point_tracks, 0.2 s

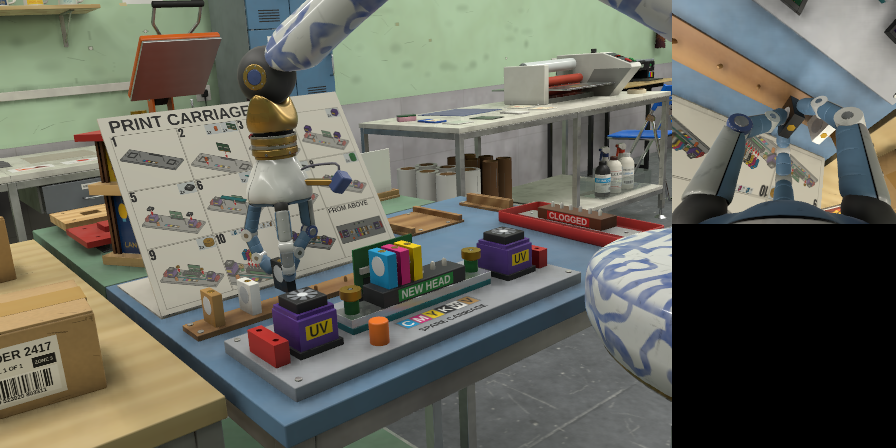R -66 56 883, 8 97 25, -80 21 -56, 21, tips 0 -4 144, 23 12 146, -23 12 146. Base. Camera 304, -8 -97 -24
0: (276.9, 177.0, 0.854)
1: (298.9, 260.3, 0.895)
2: (273.2, 267.8, 0.872)
3: (0.000, -0.004, 0.144)
4: (0.023, 0.012, 0.146)
5: (-0.023, 0.012, 0.146)
base: (0.000, 0.000, 0.000)

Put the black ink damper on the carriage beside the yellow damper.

0: (276.6, 148.1, 0.844)
1: (294.2, 234.8, 0.881)
2: (277.6, 239.2, 0.866)
3: (0.000, 0.010, 0.136)
4: (0.000, 0.000, 0.134)
5: (0.000, 0.000, 0.133)
